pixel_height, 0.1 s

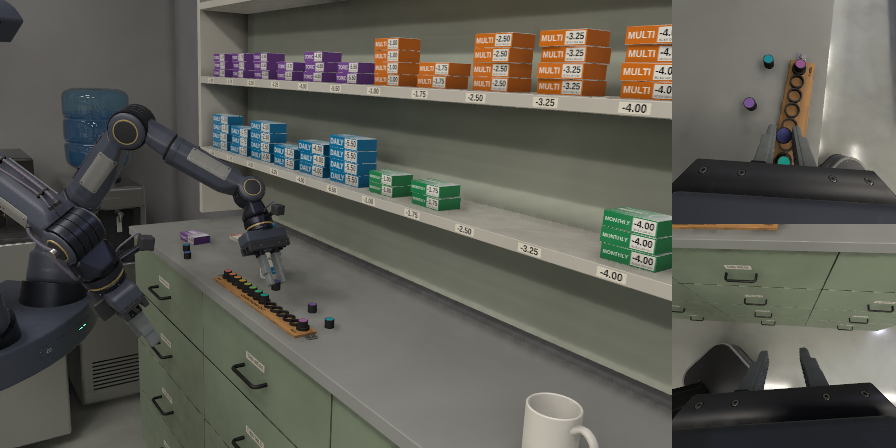R -319 452 1049, 37 87 33, 67 0 -75, 42. L -125 471 1432, 34 84 -42, -78 0 -63, 21. Camera 548, 1 23 97, 100 -4 0

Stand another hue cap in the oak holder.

R145332095 L283287071500500499489
